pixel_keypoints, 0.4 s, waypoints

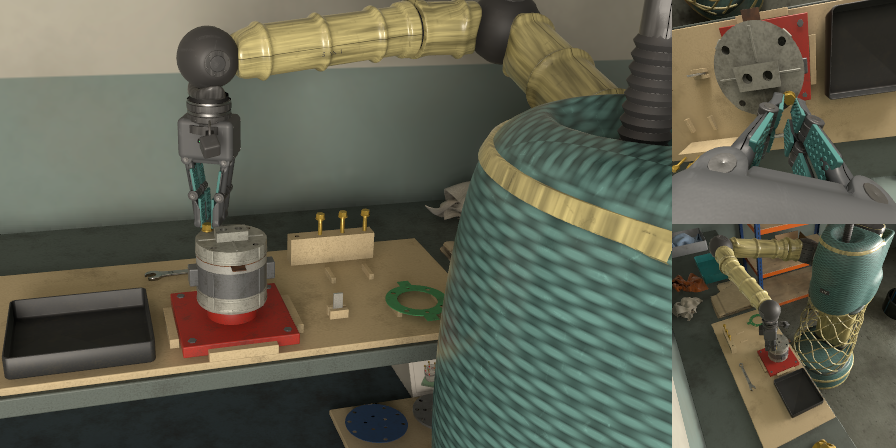R -188 -19 1227, -4 92 39, -99 -9 12, 13. Base. Camera 642, 3 -92 -38

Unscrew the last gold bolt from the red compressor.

R362365496372477504356483488 B500500500
